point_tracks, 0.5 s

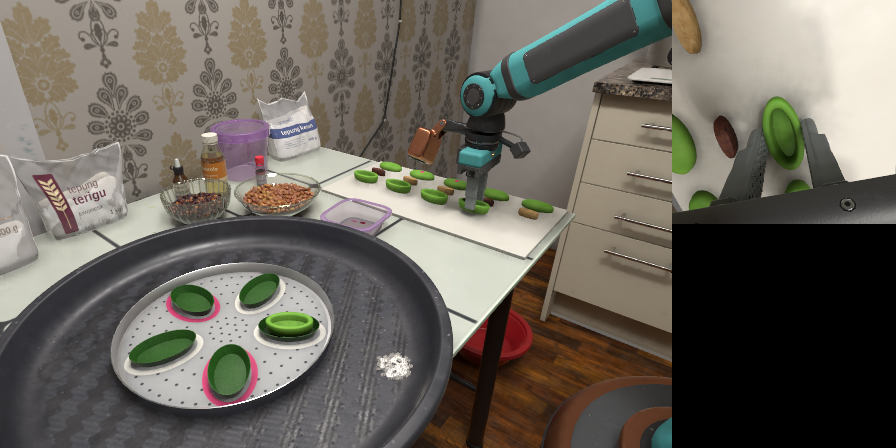R 294 -50 970, 2 88 47, -62 37 -69, 31. Camera 449, -2 -89 -46
0: (480.9, 144.8, 0.914)
1: (478.4, 195.3, 0.987)
2: (468.4, 203.4, 0.952)

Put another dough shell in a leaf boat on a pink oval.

0: (469.9, 118.4, 0.842)
1: (468.4, 175.4, 0.914)
2: (456.1, 182.4, 0.883)
